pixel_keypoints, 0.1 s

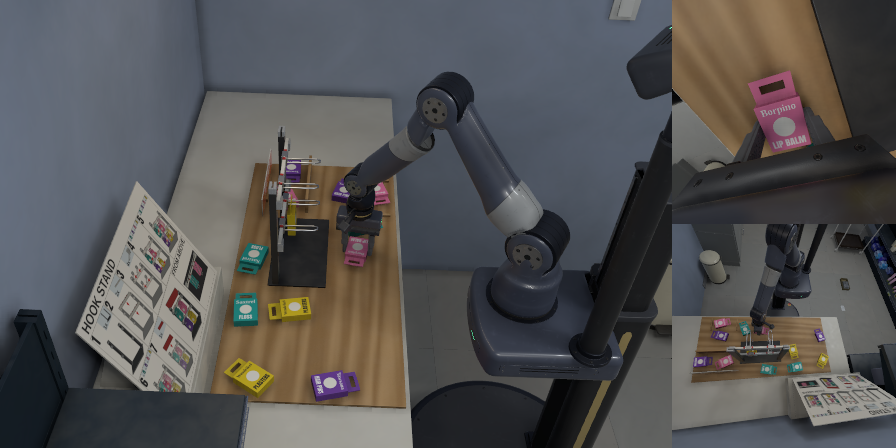R 57 64 1860, -3 76 65, -98 -15 13, 55. Base. Camera 1277, 3 -76 -65

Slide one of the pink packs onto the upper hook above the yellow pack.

R523477496533533496508528496 B500500500
